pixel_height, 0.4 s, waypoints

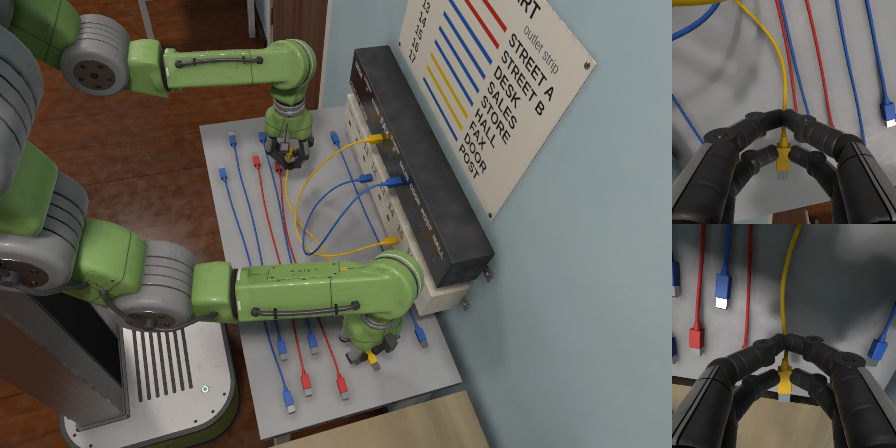R 134 856 298, 1 100 1, 87 -1 49, 0, tips 18 -3 147, 18 6 146, -18 12 146, -18 -11 145. L -22 835 698, 1 100 0, -100 1 7, 0, tips 19 4 146, 18 -5 146, -18 -12 145, -18 11 145. Base. Camera 925, 8 84 54, 100 -10 0

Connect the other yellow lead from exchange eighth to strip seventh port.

R360342082499459501500t500534476i500456465m500457468r500541471 L284166153500545501500t500469477i500543465m500542469r500459471 B500500500
